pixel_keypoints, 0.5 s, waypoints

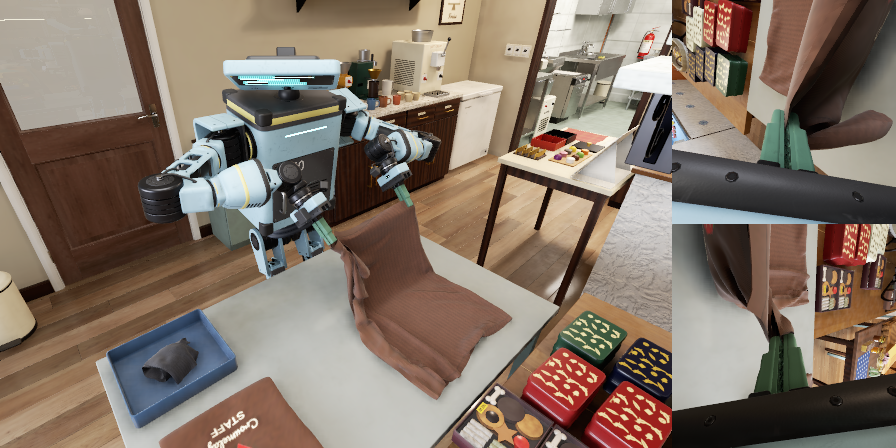R -15 42 1014, 58 82 4, 61 -39 -69, 2. L 233 -66 1202, 45 89 -9, -47 32 83, 3. Base. Camera 1649, 0 -86 -51

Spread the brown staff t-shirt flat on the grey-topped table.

R468469501491523499495521505 L553420501568470499570467506 B500500500
